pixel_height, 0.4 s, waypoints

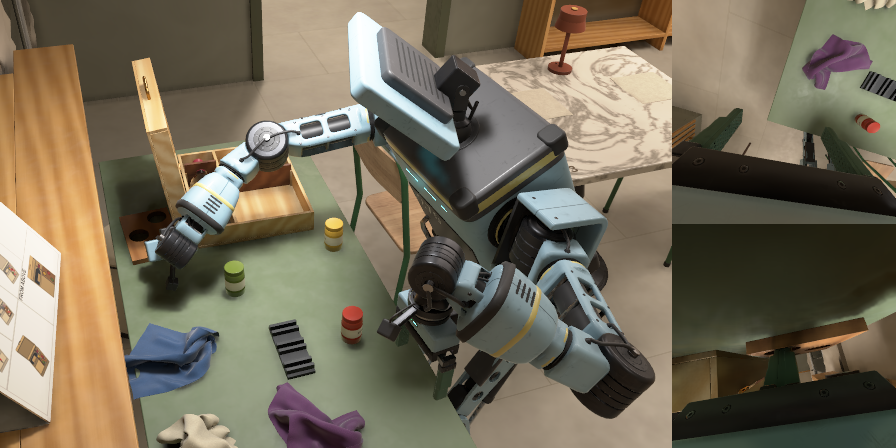R -375 1175 1378, -31 59 75, -92 0 -38, 0. L 168 909 786, 0 100 0, -43 0 90, 110. Base. Camera 1192, 2 62 78, 100 -3 0

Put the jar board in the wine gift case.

R166246017499501500500 L420363284500500500500 B499500500
